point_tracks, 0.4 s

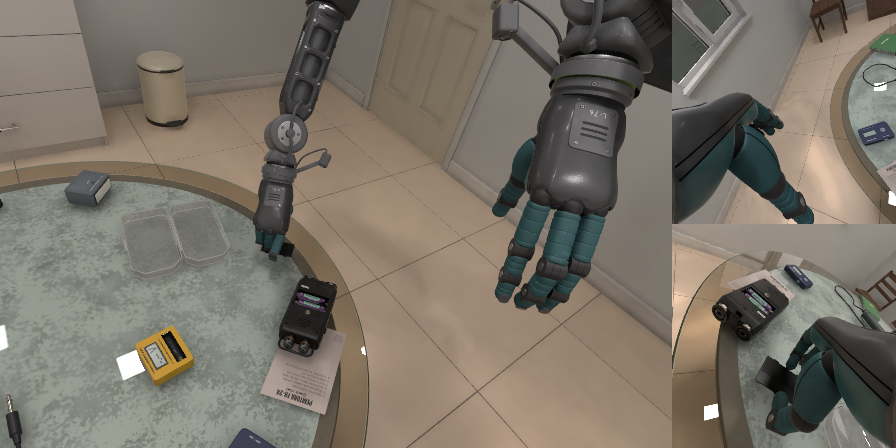R -118 50 794, -16 74 66, -8 65 -75, 20, tips 17 23 107, 17 69 108, 6 45 63, -10 43 56. L 162 19 379, -17 72 67, 22 -63 74, 96, tips 15 12 123, 21 -106 124, 4 -106 125, -13 -107 122. Camera 620, 16 -73 -67
0: (279.6, 201.2, 0.716)
1: (277.3, 241.1, 0.809)
2: (273.5, 255.2, 0.779)
3: (0.017, 0.023, 0.107)
4: (0.017, 0.069, 0.108)
5: (0.006, 0.045, 0.063)
6: (-0.010, 0.043, 0.056)
10: (579.0, 132.7, 0.299)
11: (500.8, 206.5, 0.422)
12: (512.3, 289.8, 0.337)
13: (0.015, 0.012, 0.123)
14: (0.021, -0.106, 0.124)
15: (0.004, -0.106, 0.125)
16: (-0.013, -0.107, 0.122)

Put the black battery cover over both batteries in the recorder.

0: (280.9, 200.2, 0.699)
1: (277.8, 243.2, 0.788)
2: (275.4, 252.2, 0.770)
3: (0.017, 0.028, 0.104)
4: (0.018, 0.061, 0.105)
10: (578.8, 132.6, 0.299)
11: (500.7, 206.4, 0.423)
12: (512.1, 289.6, 0.337)
